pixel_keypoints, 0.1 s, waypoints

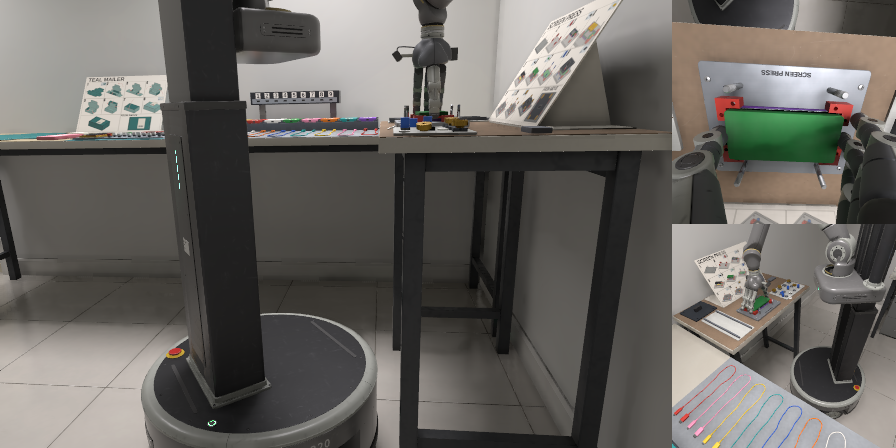R 253 -307 1197, 3 96 27, 10 -27 96, 144, tips 0 -86 176, 30 95 176, 0 82 179, -30 103 173. Base. Camera 909, -2 -97 -26

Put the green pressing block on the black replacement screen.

R595258501596330507590327496t500513504i500500500m500480504r500505497 B501500500
